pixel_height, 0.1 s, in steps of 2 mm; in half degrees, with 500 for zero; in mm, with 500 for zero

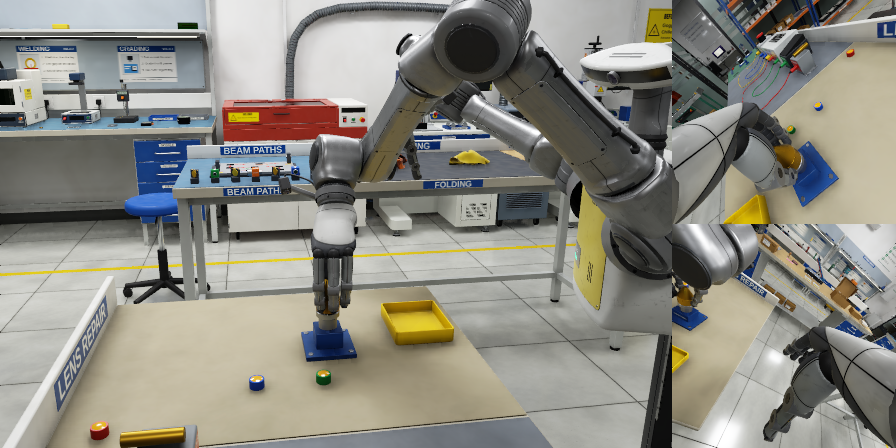R 107 239 1184, 0 100 -1, -100 0 -6, 104, tips 9 -10 133, 25 112 135, 7 113 135, -11 113 131. L -15 373 869, 1 100 0, -2 0 100, 35, tips 14 -25 134, 26 -76 135, 6 -77 136, -11 -70 131. Camera 1282, 0 28 96, 100 0 0

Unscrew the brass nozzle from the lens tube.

R387174522500500500500 L327296454500551500509t499505500i500496500m500496500r500491500
